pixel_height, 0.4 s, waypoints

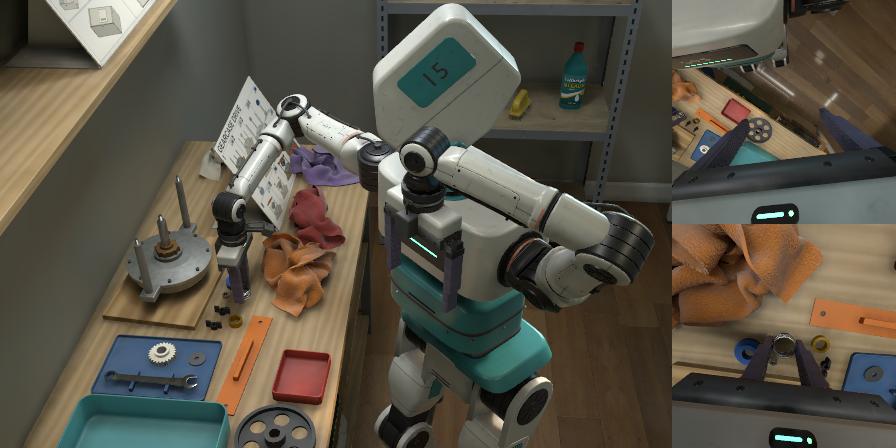R -285 1291 1432, 0 100 1, -20 1 -98, 40. L 107 882 990, 0 100 0, 60 0 -80, 128. Base. Camera 1330, -3 61 80, 100 4 0

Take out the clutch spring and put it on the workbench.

R244298014499500500495 L420281447
